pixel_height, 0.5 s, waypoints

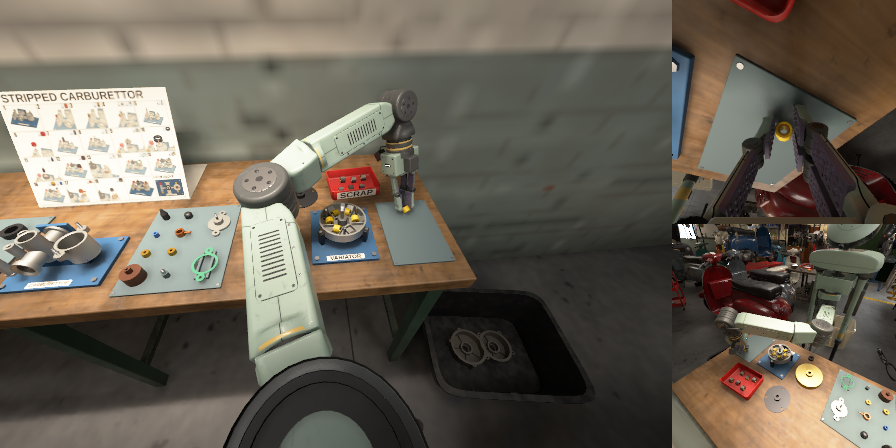R 186 449 511, 19 94 -27, 81 0 58, 19. Base. Head -5 46. Camera 482, 0 72 69, 100 0 0

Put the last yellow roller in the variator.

R401202031501500501505 B500500500
